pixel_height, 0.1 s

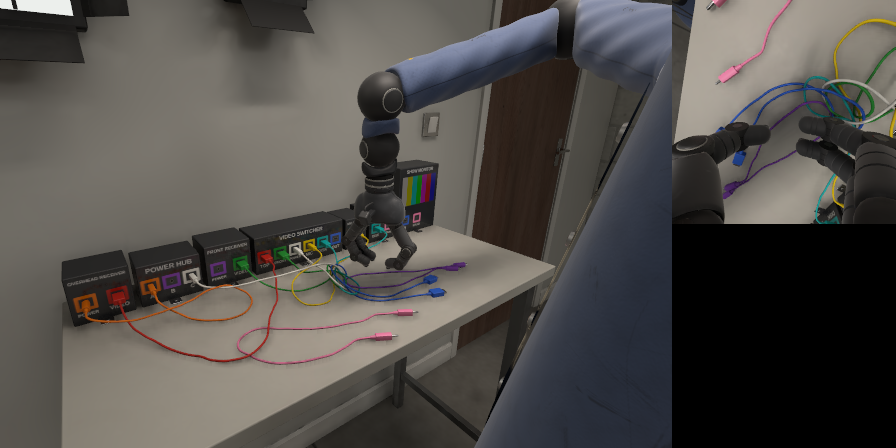R 97 353 744, 4 100 8, -85 0 53, 31, tips 0 -28 159, 15 26 160, -15 26 160. Base. Camera 423, 0 33 95, 100 0 0

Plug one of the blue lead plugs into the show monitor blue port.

R404260066502516499501t500500500i500500500m500500500 B500500500
